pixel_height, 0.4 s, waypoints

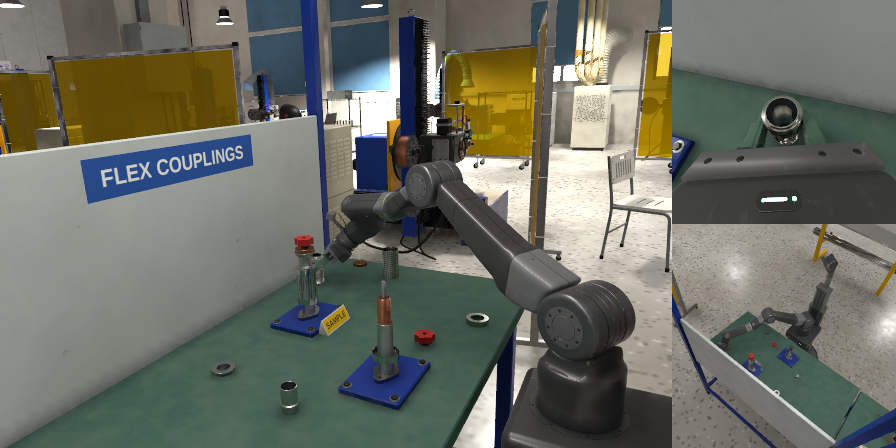R -89 527 1492, -75 64 14, 19 0 98, 45. Base. Camera 580, -1 26 97, 100 5 0

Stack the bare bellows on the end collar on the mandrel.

R315255092501500500494 B500500500
